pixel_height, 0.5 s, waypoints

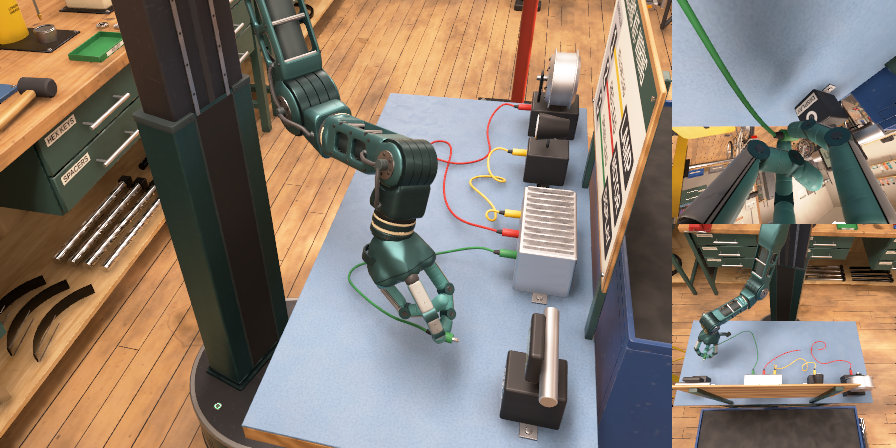R 97 684 580, 40 78 -48, 83 -53 -16, 21, tips 0 29 105, 12 7 150, -11 7 150. Base. Camera 779, -4 64 77, 100 6 0

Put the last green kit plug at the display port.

R431342103492485503485t500500500i486492491m514492491 B500500500
